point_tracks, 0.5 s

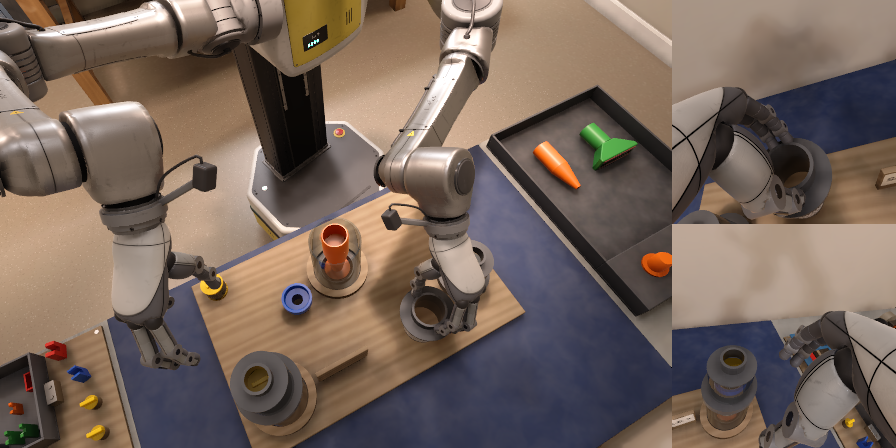R -170 118 534, 31 51 80, -26 86 -44, 81, tips 11 3 134, 25 100 135, 7 100 135, -11 43 72. L 155 138 695, -22 61 76, -60 -70 38, 51, tips 13 -17 134, 26 -84 136, 7 -84 135, -11 -47 60. Camera 1626, -3 -46 -88
0: (133.9, 278.1, 0.438)
1: (215.2, 279.6, 0.556)
2: (183.1, 356.4, 0.512)
3: (0.011, 0.003, 0.134)
4: (0.025, 0.100, 0.135)
5: (0.007, 0.100, 0.135)
6: (-0.011, 0.043, 0.072)
10: (462.2, 268.8, 0.604)
11: (414.7, 291.0, 0.708)
12: (444.5, 324.5, 0.681)
13: (0.013, -0.017, 0.134)
14: (0.026, -0.084, 0.136)
15: (0.007, -0.084, 0.135)
16: (-0.011, -0.047, 0.060)

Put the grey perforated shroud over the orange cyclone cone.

0: (133.6, 277.5, 0.438)
1: (214.9, 279.3, 0.557)
2: (182.9, 355.7, 0.512)
10: (442.4, 212.3, 0.529)
11: (395.9, 249.8, 0.631)
12: (421.4, 278.3, 0.609)
13: (0.014, -0.034, 0.131)
14: (0.025, -0.075, 0.135)
15: (0.007, -0.075, 0.133)
16: (-0.011, -0.046, 0.060)
